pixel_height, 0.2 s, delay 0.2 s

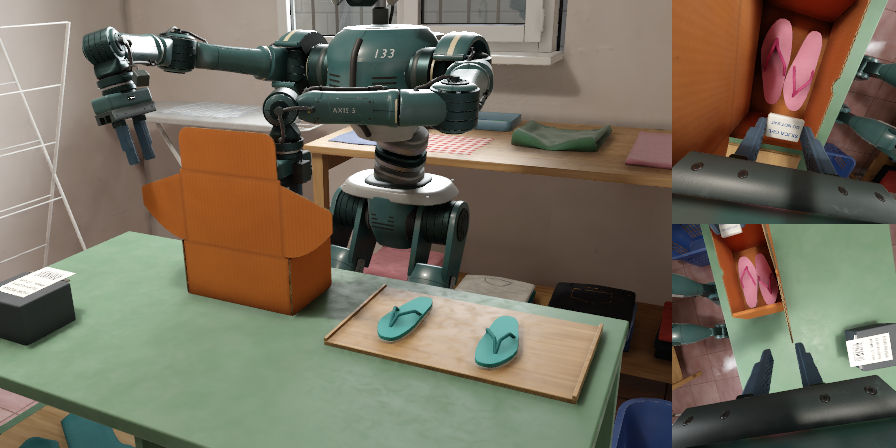R -379 302 1302, 25 96 -13, -47 0 -88, 32. L -100 414 1231, 0 100 1, 47 -1 88, 48. Base. Camera 565, -1 33 95, 100 3 0

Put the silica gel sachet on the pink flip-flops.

R140155263 L283220149500500501497 B500500500
